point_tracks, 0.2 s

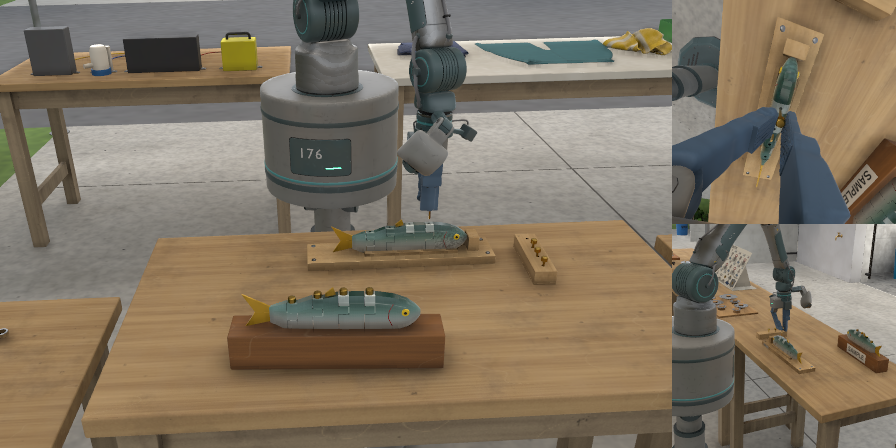R 174 -39 1250, -1 92 40, 5 40 -92, 10. Base. Camera 631, -2 -90 -44
0: (431.6, 140.4, 1.202)
1: (426.0, 199.1, 1.264)
2: (428.8, 205.1, 1.236)
base: (0.000, 0.000, 0.000)

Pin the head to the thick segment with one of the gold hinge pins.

0: (431.2, 143.5, 1.203)
1: (425.8, 202.2, 1.264)
2: (428.3, 207.7, 1.238)
